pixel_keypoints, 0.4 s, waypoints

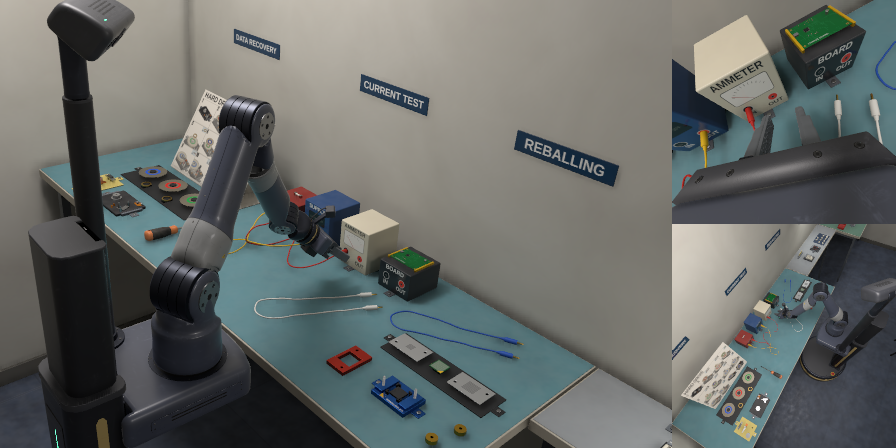R 12 78 1874, 63 42 65, 48 45 -75, 34. Base. Camera 1018, 6 -89 -46

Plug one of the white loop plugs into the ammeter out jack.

R478531477510559469514575465 B500500500
